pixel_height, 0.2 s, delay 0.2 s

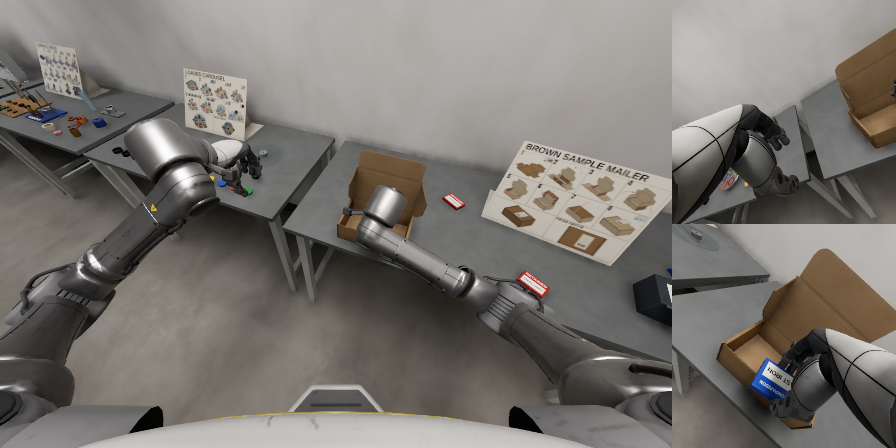R 118 584 476, 0 100 -1, 21 1 98, 47, tips 13 19 134, 25 81 135, 7 82 135, -11 82 131. L -212 385 457, 5 98 20, -21 21 -96, 48, tips 13 -19 134, 25 -83 135, 7 -83 135, -11 -84 131. Base. Head 0 50. Camera 722, 0 77 64, 100 0 0

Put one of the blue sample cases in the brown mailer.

R361215091501521500485t501523495i498488498m500494499r500496499 L249181337500500500501t500500500i500500500m500500500r500501500 B500500500
